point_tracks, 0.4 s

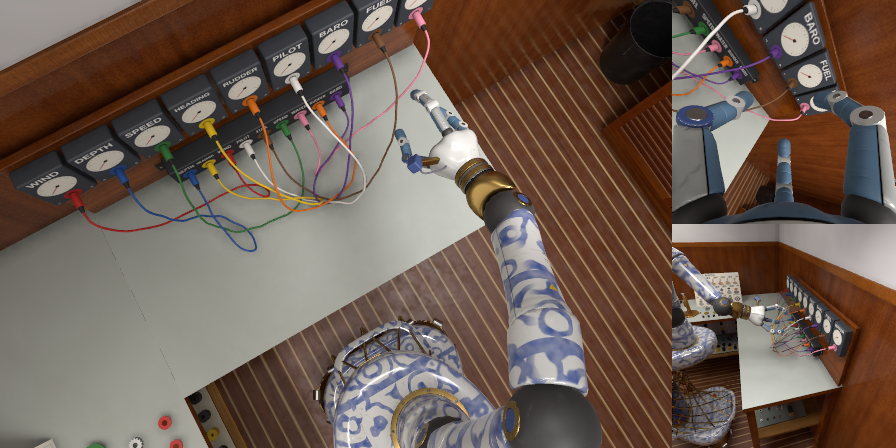R 149 -193 909, -45 -72 53, 64 -68 -36, 76, tips 0 -47 147, 40 23 147, -40 23 147. Base. Camera 2018, 0 -18 -98
0: (457.9, 158.2, 0.845)
1: (400.1, 134.4, 0.926)
2: (438.1, 93.6, 0.891)
3: (0.000, -0.047, 0.147)
4: (0.040, 0.023, 0.147)
5: (-0.040, 0.023, 0.147)
base: (0.000, 0.000, 0.000)

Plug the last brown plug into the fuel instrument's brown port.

0: (464.8, 167.7, 0.821)
1: (403.5, 149.2, 0.911)
2: (446.3, 101.6, 0.875)
3: (0.000, -0.051, 0.147)
4: (0.046, 0.026, 0.147)
5: (-0.046, 0.026, 0.147)
base: (0.000, 0.000, 0.001)
